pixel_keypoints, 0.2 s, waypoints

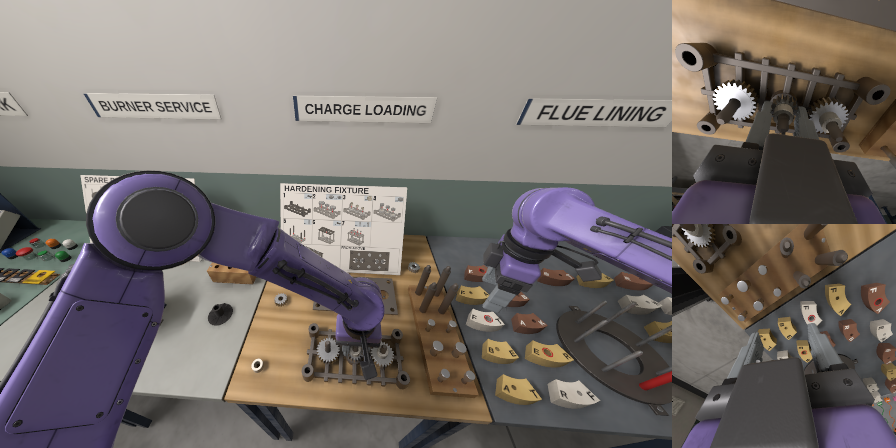R 336 145 482, 0 78 63, 45 -56 70, 66. L 48 309 554, 0 77 63, 100 4 -5, 35. Base. Camera 1484, 0 -78 -63

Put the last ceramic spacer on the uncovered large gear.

R682541500 L522643478 B500500500
